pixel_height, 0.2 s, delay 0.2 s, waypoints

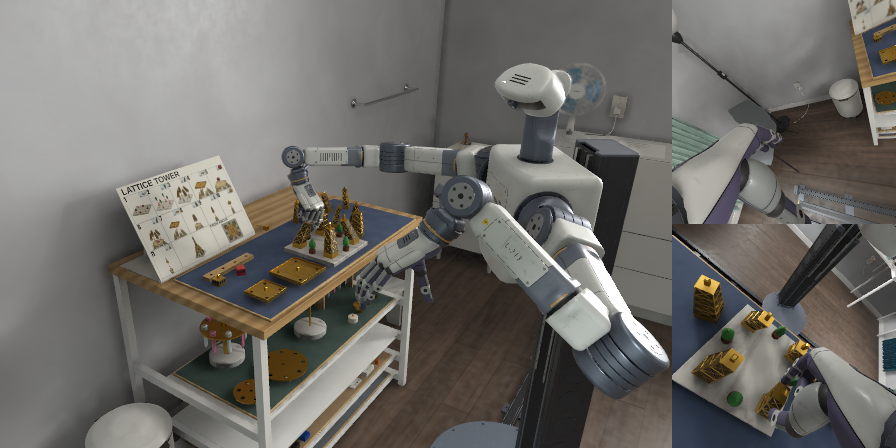R -86 702 1631, -24 96 14, 79 28 -54, 22, tips 14 22 125, 15 73 126, 7 43 67, -10 41 58, -22 41 53. L 111 507 850, 0 100 0, 100 0 1, 96, tips 15 12 123, 21 -106 124, 4 -106 125, -13 -107 122, -28 -104 102. Base. Camera 806, 0 40 92, 100 -1 0

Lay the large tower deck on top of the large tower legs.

R308215137499513498501t500499500i500499499m500500506r500499505l501498505 L395296299500500500500 B500500500
